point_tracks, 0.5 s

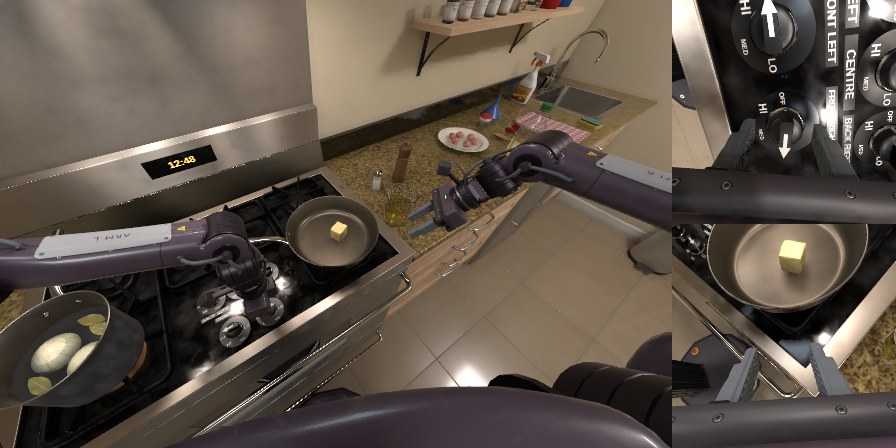R 201 3 595, -62 47 64, 20 -69 70, 50. L -182 217 597, 1 66 76, -36 -70 61, 56. Base. Head -10 49. Camera 1545, 0 -66 -75
0: (456.9, 199.3, 0.519)
1: (413.2, 233.8, 0.570)
2: (412.2, 215.1, 0.619)
10: (251.9, 285.9, 0.506)
11: (262.4, 293.7, 0.620)
12: (267.5, 320.8, 0.574)
base: (0.000, 0.000, 0.000)
head: (-0.175, 0.851)

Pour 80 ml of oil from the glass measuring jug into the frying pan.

0: (456.9, 199.3, 0.519)
1: (413.2, 233.7, 0.570)
2: (412.2, 215.0, 0.619)
10: (248.9, 283.1, 0.493)
11: (260.8, 290.9, 0.607)
12: (266.5, 318.2, 0.562)
head: (-0.178, 0.850)
